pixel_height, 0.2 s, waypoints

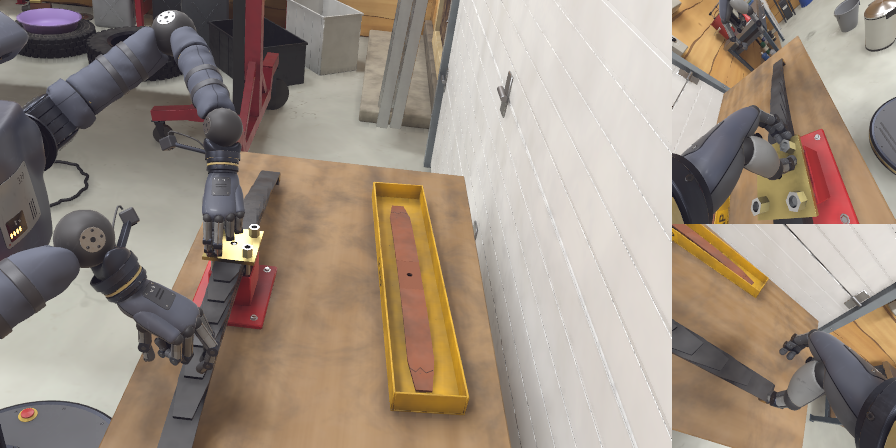R -168 692 716, 0 100 0, 99 0 -10, 61, tips 15 9 125, 24 85 126, 6 85 126, -10 40 66, -22 39 60. L -170 747 1082, 0 100 1, -12 -1 99, 26, tips 15 -26 124, 24 -67 125, 6 -67 125, -10 -40 66, -22 -39 59. Base. Camera 892, 5 53 85, 100 -8 0

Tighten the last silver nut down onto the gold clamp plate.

R175356200500500499500t500500500i500499500m500500500l501499498 L212243145499459499499t499500500i500500500m500500500r500500499l501500499 B500500500
